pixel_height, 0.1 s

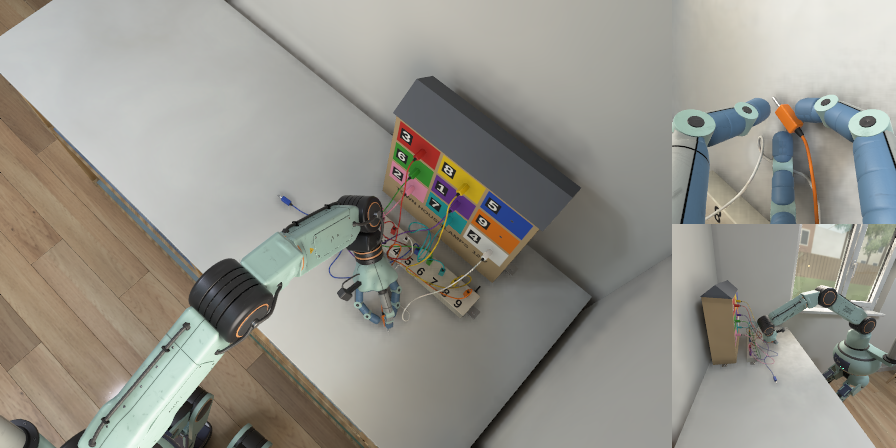R 119 1266 306, 25 72 -65, -25 70 67, 24, tips 0 -21 147, 18 8 146, -17 9 146. Base. Camera 1284, 1 92 38, 100 -1 0

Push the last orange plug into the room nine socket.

R384317014500500500494t500505500i497500501m503500501 B500500500
